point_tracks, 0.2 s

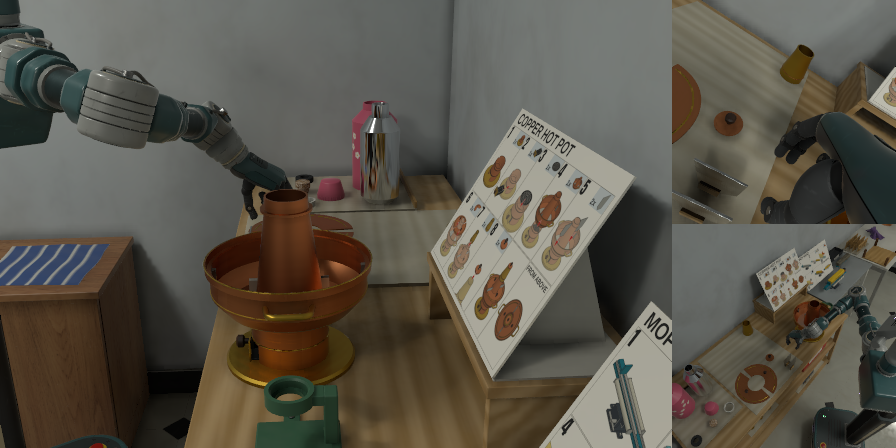R -136 -23 1415, 1 87 49, 100 -3 4, 44, tips 15 17 124, 24 76 125, 6 77 126, -10 40 66, -21 39 59. Base. Camera 623, -1 -94 -34
0: (264.6, 157.0, 1.357)
1: (251.8, 212.1, 1.414)
2: (283.7, 211.2, 1.417)
3: (0.015, 0.017, 0.124)
4: (0.024, 0.076, 0.125)
5: (0.006, 0.077, 0.126)
6: (-0.010, 0.040, 0.066)
7: (-0.021, 0.039, 0.059)
base: (0.000, 0.000, 0.000)

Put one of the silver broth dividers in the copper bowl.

0: (265.3, 160.4, 1.371)
1: (257.9, 214.5, 1.430)
2: (280.2, 213.7, 1.431)
3: (0.015, 0.026, 0.124)
4: (0.024, 0.064, 0.125)
5: (0.006, 0.065, 0.126)
6: (-0.010, 0.041, 0.065)
7: (-0.022, 0.039, 0.059)
